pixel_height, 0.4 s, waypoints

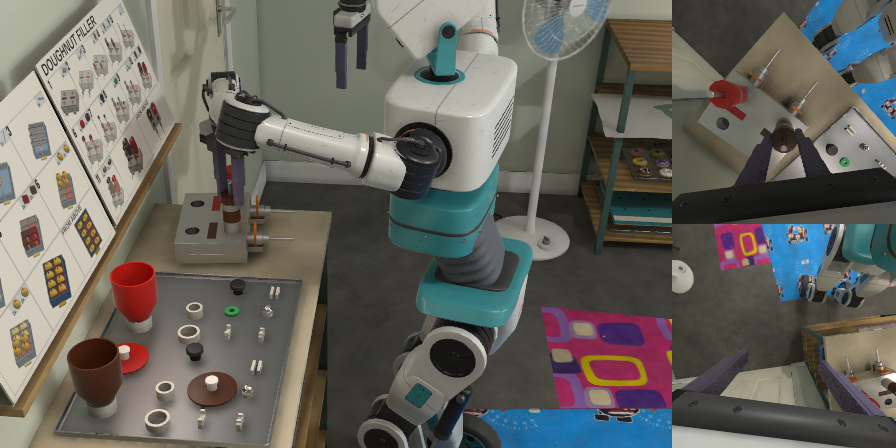R 44 830 2086, 0 100 0, -37 0 -93, 128. L -229 975 1727, 0 100 0, 75 0 -66, 42. Base. Camera 1128, 0 52 85, 100 -1 0

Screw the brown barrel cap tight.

R351073297 L230194152500596500490 B500500500
